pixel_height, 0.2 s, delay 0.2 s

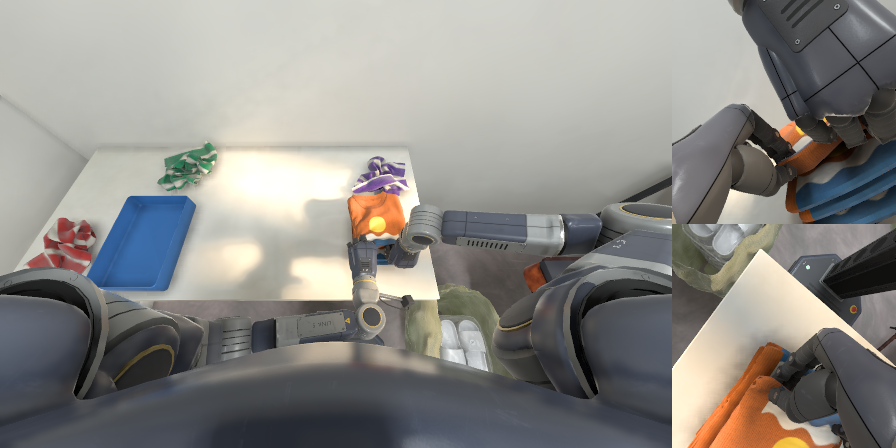R 200 640 264, 1 75 66, 0 66 -75, 1, tips 17 36 124, 21 52 126, 5 52 126, -13 48 122, -28 49 109. L 88 639 265, 0 75 66, 0 66 -75, 2, tips 13 -37 125, 22 -53 126, 5 -54 127, -13 -48 122, -28 -49 109. Base. Head 0 62. Camera 730, 0 88 47, 100 0 0

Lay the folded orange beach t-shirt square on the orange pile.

R400248085501500500499t503537481i498477488m500487493r500498499l500500500 L364248085502500500498t507461479i497525488m500514492r500501499l500499500 B500500500
